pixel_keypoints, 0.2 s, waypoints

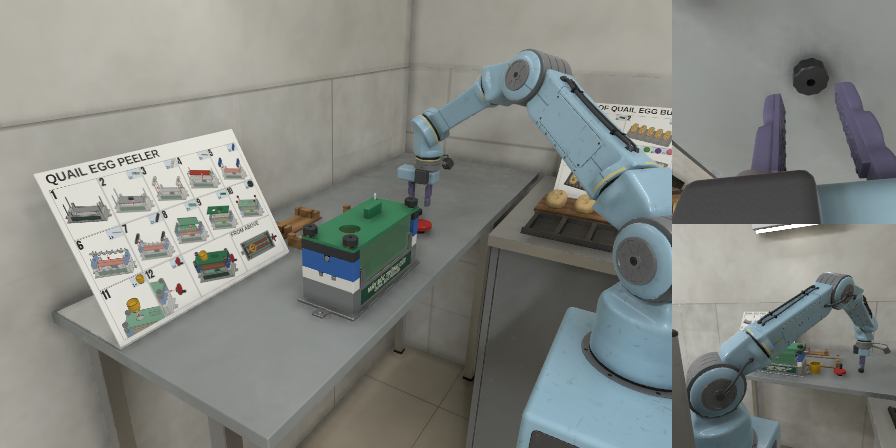R 236 -60 1275, 1 92 39, -83 -21 52, 34. Base. Camera 474, 0 -93 -38

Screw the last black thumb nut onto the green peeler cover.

R589408506595475506577470506
